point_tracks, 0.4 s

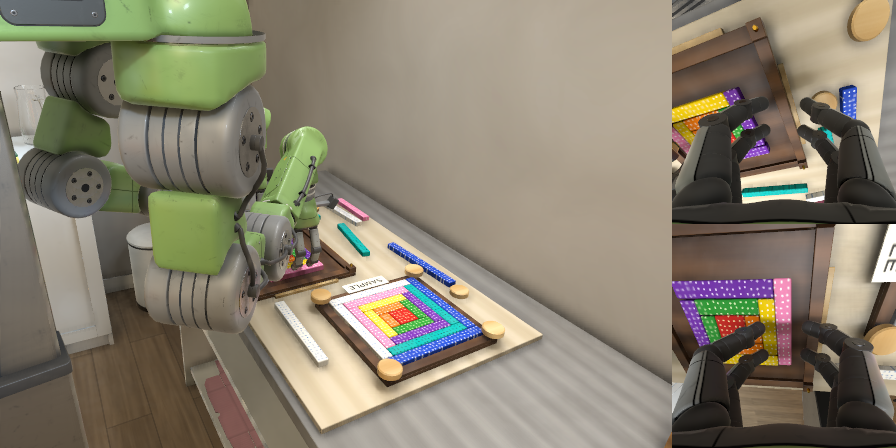R -88 71 1080, -9 87 48, 50 46 -73, 40, tips 18 -28 146, 18 28 146, -18 28 146, -18 -27 146. L -208 -11 1222, -5 91 42, -20 -42 88, 34, tips 18 25 147, 18 -25 147, -18 -24 146, -18 25 147. Base. Camera 594, 5 -91 -42
0: (298.6, 207.3, 1.022)
1: (289.8, 248.4, 1.102)
2: (301.6, 262.1, 1.058)
3: (0.018, -0.028, 0.146)
4: (0.018, 0.028, 0.146)
5: (-0.018, 0.028, 0.146)
6: (-0.018, -0.027, 0.146)
10: (251.4, 173.4, 1.171)
11: (251.9, 214.3, 1.246)
12: (253.0, 223.2, 1.198)
13: (0.018, 0.025, 0.147)
14: (0.018, -0.025, 0.147)
15: (-0.018, -0.024, 0.146)
16: (-0.018, 0.025, 0.147)
base: (0.000, 0.000, 0.000)

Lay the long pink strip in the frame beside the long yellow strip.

0: (296.6, 199.8, 1.024)
1: (289.6, 244.0, 1.099)
2: (302.1, 256.1, 1.051)
3: (0.018, -0.029, 0.147)
4: (0.018, 0.029, 0.147)
5: (-0.018, 0.029, 0.147)
6: (-0.018, -0.028, 0.147)
15: (-0.018, -0.025, 0.147)
